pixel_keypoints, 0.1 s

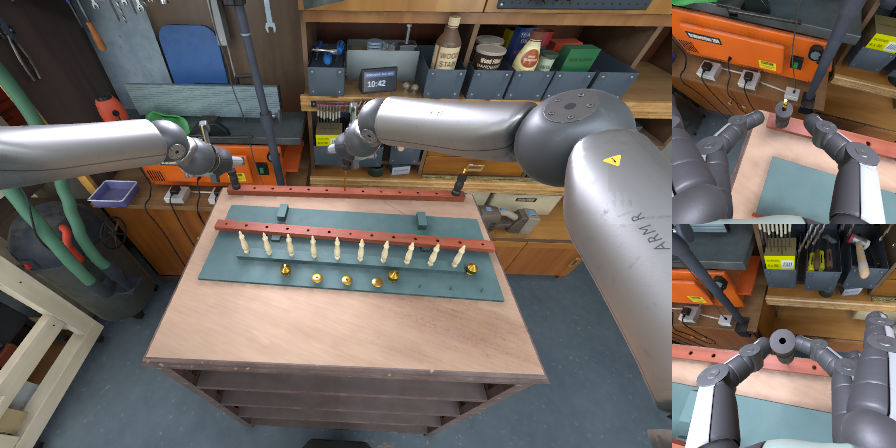R 31 -210 817, -10 -15 98, 99 -10 9, 20, tips 0 -21 144, 23 86 142, 0 17 146, -23 78 145. L -322 -174 835, -11 -14 98, 99 -11 10, 41, tips 0 30 145, 23 -102 129, 0 -29 147, -23 -103 129. Base. Head 3 48. Camera 647, 0 -67 -74

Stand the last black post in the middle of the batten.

R517385509505393509514391507t500511496i500500500m500482493r500499500 L376405500401408501376410500t500500500i500500500m500500500r500500500 B500500500
